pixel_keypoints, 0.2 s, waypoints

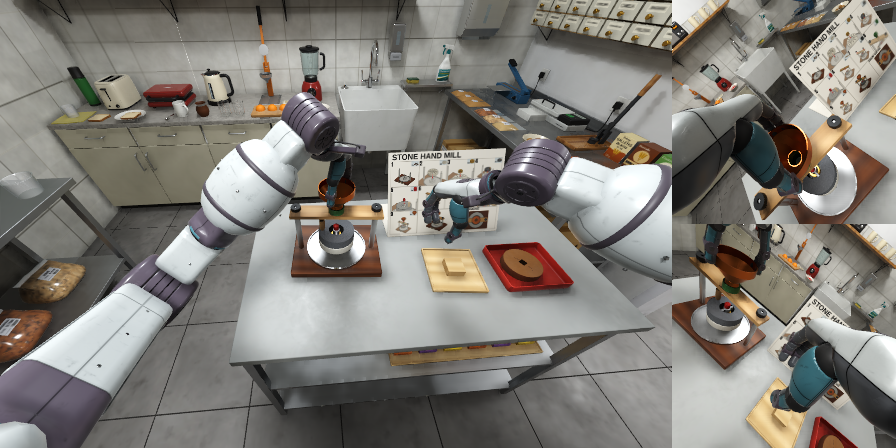R 266 6 639, 0 73 69, -28 -66 70, 55, tips 21 20 153, 34 95 154, 9 96 155. L 3 -99 698, -3 72 70, -30 66 -69, 94, tips 22 -2 154, 34 -117 155, 9 -116 155. Base. Head 1 44. Camera 689, 0 -72 -69

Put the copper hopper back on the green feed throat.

R618443501611515503596490496t500500500i500500500m500500500 L501388505495463512505433497t500473500i499508502m500516499 B500500500
